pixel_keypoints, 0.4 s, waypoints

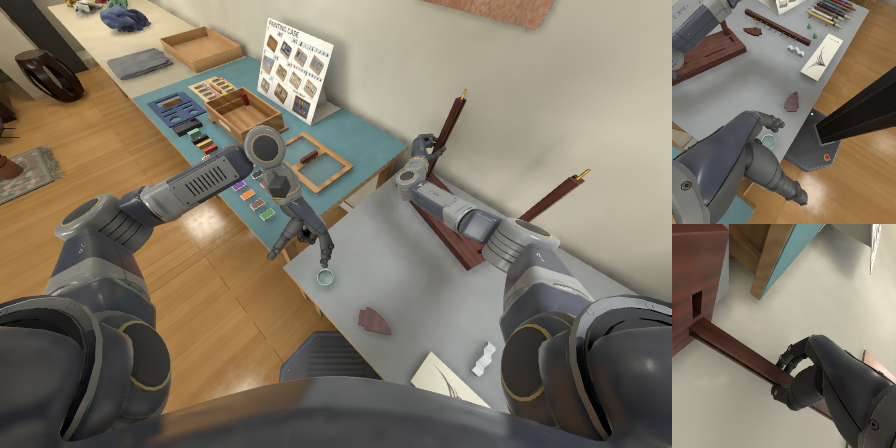R 348 -266 763, 90 -37 23, -44 -76 49, 22, tips 15 27 125, 25 64 125, 7 64 126, -10 43 55, -22 42 51. L -80 75 489, -31 89 34, -91 -17 -38, 96, tips 15 12 123, 23 -106 124, 7 -106 126, -10 -39 67, -21 -39 60. Base. Head 0 57. Camera 674, 0 -54 -84

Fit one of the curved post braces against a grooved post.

R571398499605389496595376502t500496500i500506500m500506500r500497505l501498505 L478475500436545500487554500t501500499i500500500m500501500r500499500l500500500 B500500500 E500499
